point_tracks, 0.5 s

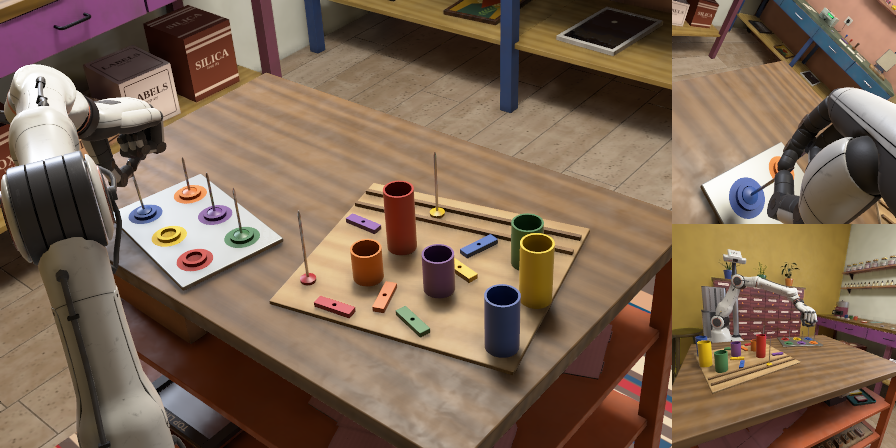R -342 -84 1583, 17 71 68, 38 -68 62, 0, tips 24 56 154, 27 76 156, 9 64 89, -15 62 79, -32 59 72. Base. Camera 902, -10 -81 -57
0: (109.7, 117.2, 1.502)
1: (130.4, 177.1, 1.577)
2: (136.5, 169.4, 1.589)
3: (0.024, 0.056, 0.154)
4: (0.027, 0.076, 0.156)
5: (0.009, 0.064, 0.089)
6: (-0.015, 0.062, 0.079)
7: (-0.032, 0.059, 0.072)
base: (0.000, 0.000, 0.000)

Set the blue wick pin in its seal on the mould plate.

0: (122.9, 108.2, 1.530)
1: (136.0, 173.8, 1.589)
2: (142.5, 167.8, 1.604)
3: (0.026, 0.066, 0.150)
4: (0.028, 0.067, 0.151)
5: (0.009, 0.065, 0.089)
7: (-0.031, 0.059, 0.072)
